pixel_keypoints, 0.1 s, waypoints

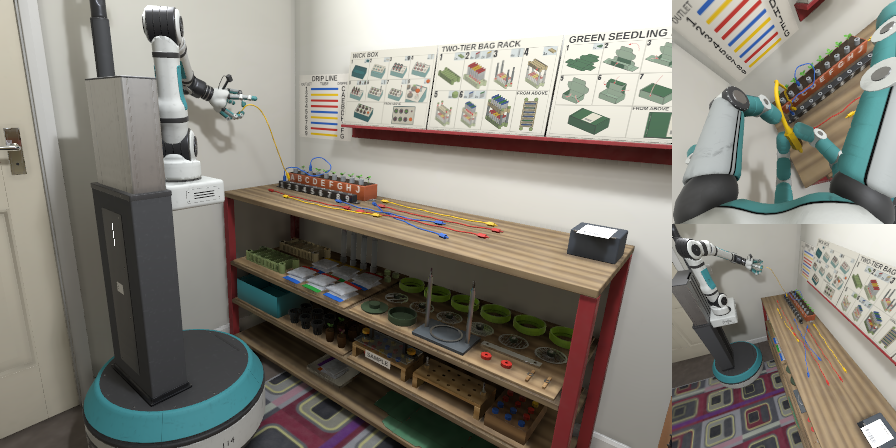R -387 -476 1794, 76 26 60, -30 95 -3, 22, tips 0 -18 133, 113 -36 129, 12 15 133, -12 15 133, -113 -37 129. Base. Camera 1173, 2 -96 -27

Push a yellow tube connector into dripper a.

R380310499408323498406331499t500500500i501500500m486496493r511501497l500500500 B500500500
